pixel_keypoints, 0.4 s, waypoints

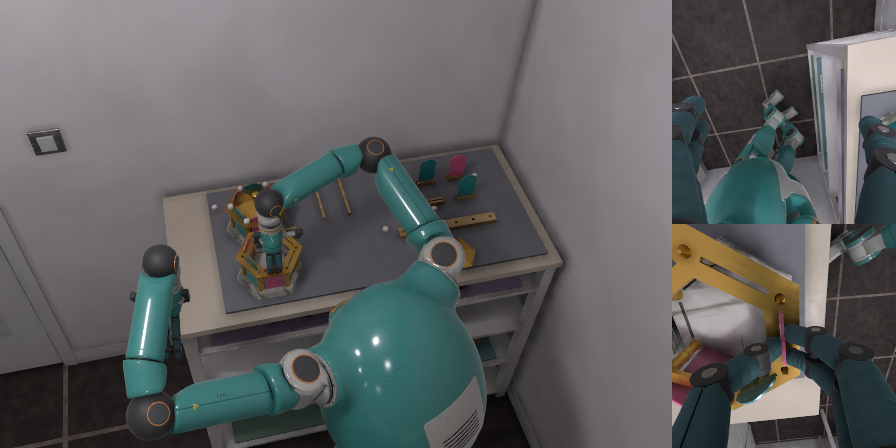R -170 112 1945, -2 70 71, 22 70 -68, 0, tips 0 -8 145, 12 7 146, -12 7 146. L -358 229 1634, -2 65 76, -1 -76 65, 126, tips 0 75 145, 12 -74 147, -12 -74 147. Base. Camera 1682, 1 -65 -76

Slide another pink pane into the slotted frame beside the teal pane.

R435515501435556502437567499t500497500i500503500m500503500 L334604500 B500500500
